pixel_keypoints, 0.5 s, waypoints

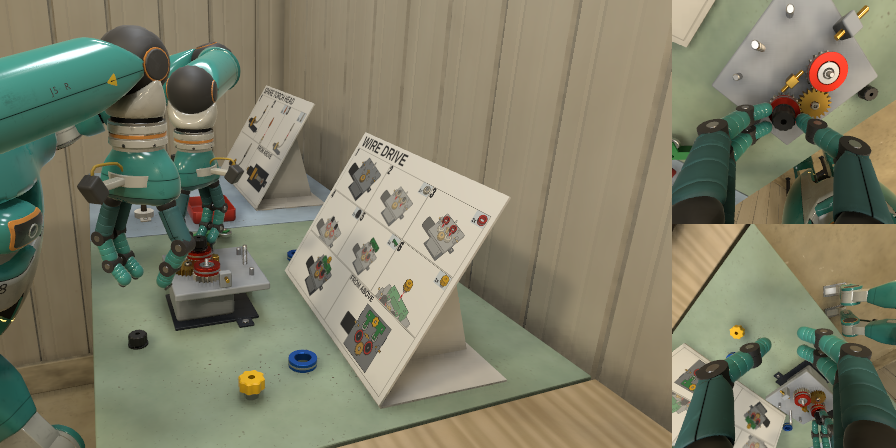R -219 56 647, -5 95 32, -95 -14 26, 28, tips 0 -23 146, 12 22 147, -12 22 147. L -225 22 909, -5 94 34, -42 29 -86, 26, tips 0 22 145, 12 -21 146, -12 -21 147. Base. Camera 444, 4 -94 -33

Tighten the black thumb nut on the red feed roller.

R305420500331576499293565501t500499500i500500500m500501500 L360412501370526502356512499t500500500i500500500m500501500 B500500500
